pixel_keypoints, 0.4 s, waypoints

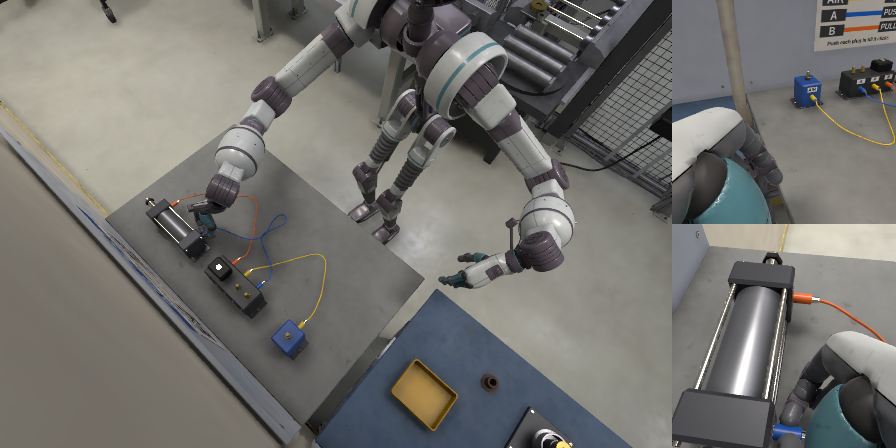R -455 38 1319, -12 85 51, -59 -48 65, 0, tips 22 43 132, 27 70 136, 9 56 78. L 356 138 1147, -40 5 92, 71 -61 34, 50, tips 21 -10 153, 22 -106 154, 8 -55 93. Base. Camera 2110, 5 -44 -90

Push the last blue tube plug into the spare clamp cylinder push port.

R366473499369520499367516499t505520490i503481488m500500500 L644571500622554501607579499t500500500i499500500m500500500 B500500500
